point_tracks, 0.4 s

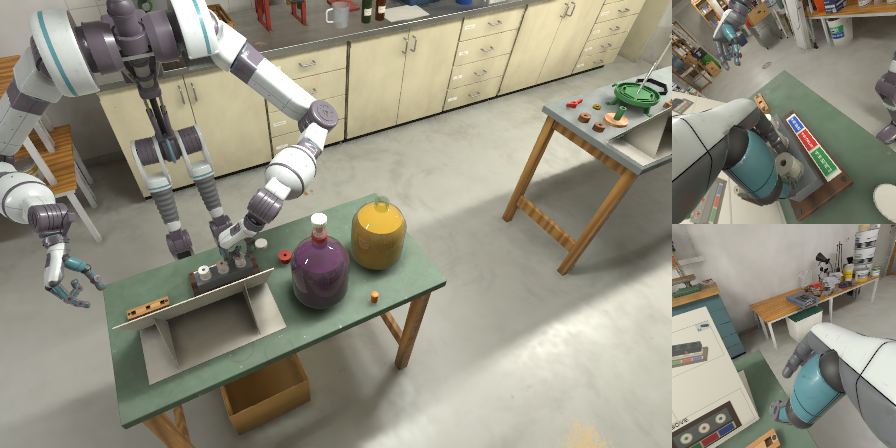R -710 203 1190, 62 66 42, -30 70 -65, 24, tips 21 27 153, 22 89 155, 8 54 93. L -324 107 1372, 1 67 75, 95 -25 21, 22, tips 21 -28 153, 22 -88 155, 9 -54 91. Base. Camera 1185, 1 -68 -74
0: (52.4, 267.7, 1.139)
1: (95.3, 287.1, 1.204)
2: (84.9, 299.3, 1.175)
3: (0.021, 0.027, 0.153)
4: (0.022, 0.089, 0.155)
5: (0.008, 0.054, 0.093)
10: (230.9, 231.8, 1.283)
11: (244.3, 253.5, 1.377)
12: (231.7, 256.8, 1.368)
13: (0.021, -0.028, 0.153)
14: (0.022, -0.088, 0.155)
15: (0.009, -0.054, 0.091)
base: (0.000, 0.000, 0.000)

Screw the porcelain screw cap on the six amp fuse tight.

0: (52.5, 267.8, 1.139)
1: (95.4, 287.1, 1.204)
2: (84.9, 299.5, 1.175)
10: (231.5, 231.5, 1.284)
11: (242.1, 251.0, 1.384)
12: (233.9, 259.6, 1.360)
13: (0.022, -0.027, 0.153)
15: (0.009, -0.054, 0.093)
